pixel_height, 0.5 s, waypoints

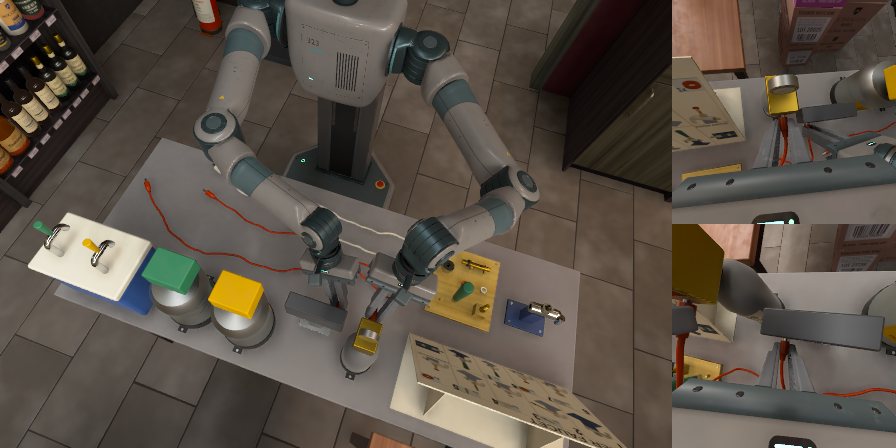R 47 966 257, 19 92 -35, -90 31 31, 15. L 120 852 204, -26 93 -25, -93 -17 32, 15. Base. Camera 1081, 4 90 44, 100 -4 0

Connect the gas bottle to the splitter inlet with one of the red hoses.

R335311116494502502485 L371323232494499503485 B499500501
